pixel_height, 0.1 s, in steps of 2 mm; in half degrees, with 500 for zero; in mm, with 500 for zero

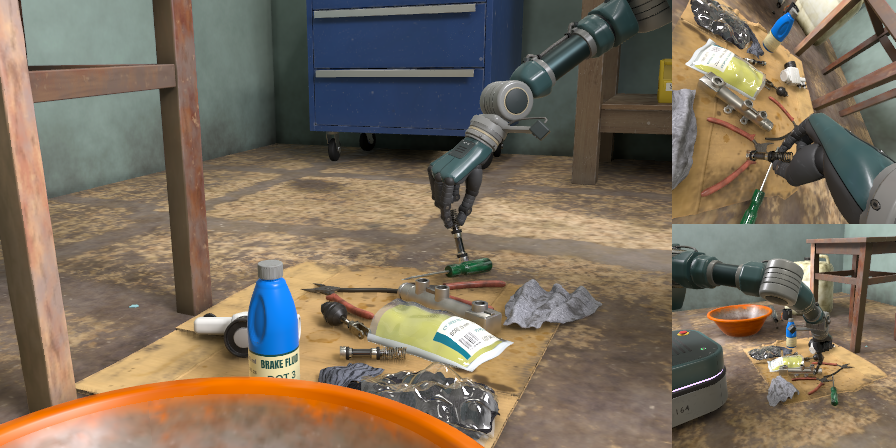R 198 291 1207, -6 99 13, -85 2 -53, 4, tips 15 33 124, 16 59 125, 7 45 62, -10 43 56, -22 41 51. Camera 424, 0 24 97, 100 2 0

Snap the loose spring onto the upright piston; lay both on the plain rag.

R483224065483497488496t501516495i503483494r500500500l500500500
